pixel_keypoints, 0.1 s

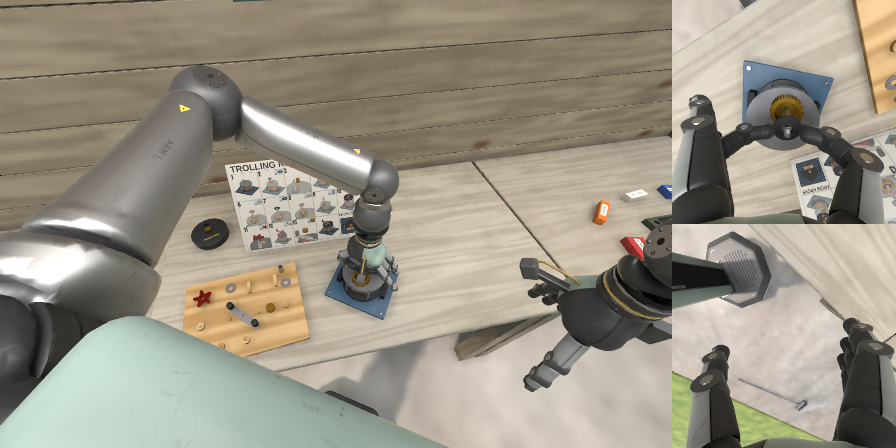R 322 174 407, -1 63 78, 58 -63 52, 126, tips 0 -75 145, 23 74 147, 0 74 147, -23 74 147. L 72 124 693, 1 63 78, -95 -23 20, 26, tips 0 26 130, 23 -87 141, 0 -18 130, -23 -83 143. Base. Head 20 51. Camera 1608, 0 -63 -78

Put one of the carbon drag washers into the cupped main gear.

R767621500 L530532507521568504531573508t500495498i500496498m500506498r500500500 B500500500 E499500
